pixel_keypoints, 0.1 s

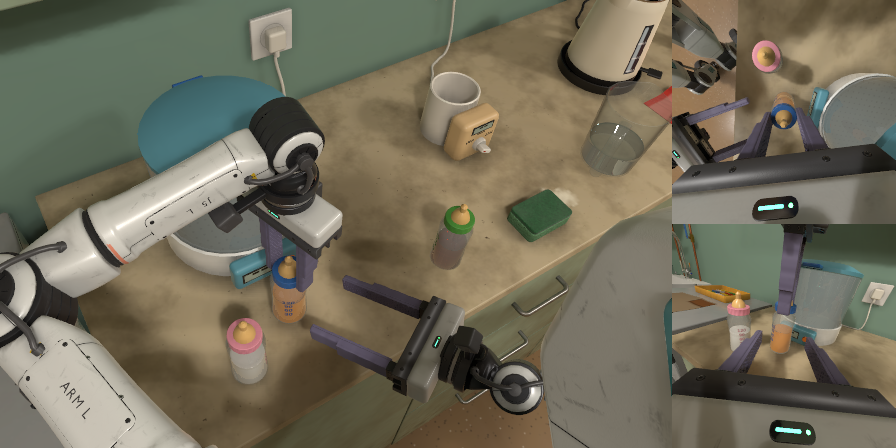R 0 119 808, -86 -31 40, 49 -69 54, 80. L -64 62 788, -6 59 81, -77 -54 34, 45. Camera 809, 6 -59 -80

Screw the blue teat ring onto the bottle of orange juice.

R560666511466659511501580510 L452489500438550498467583502
